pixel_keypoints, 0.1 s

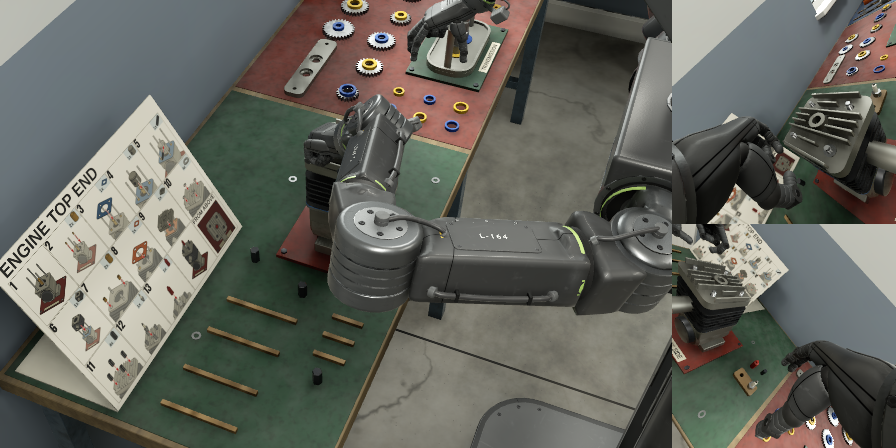R 181 -298 1500, 0 69 73, -99 -10 9, 74, tips 12 -4 105, 20 83 105, 5 83 106, -8 34 55, -18 33 50. L -6 -87 1341, -8 63 78, 65 62 -44, 16, tips 14 -20 90, 14 -59 91, 5 -37 61, -9 -34 55, -18 -34 48. Base. Camera 1954, 1 -68 -73

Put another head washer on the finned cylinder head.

R607159500625250500576244500t500500500i500499500m499500500r500500500l500500500 L467379501472471499457448501t500500500i500500500m500500500r500500501l500500501 B500500500
